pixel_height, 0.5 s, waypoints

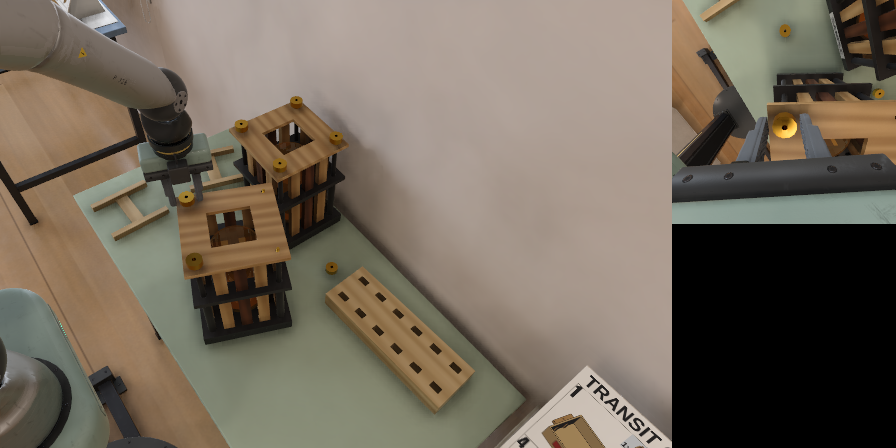R -227 707 616, 0 100 0, 95 0 32, 36. Base. Camera 985, 5 78 62, 100 -6 0

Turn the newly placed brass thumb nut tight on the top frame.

R185195277500376500500 B500500500
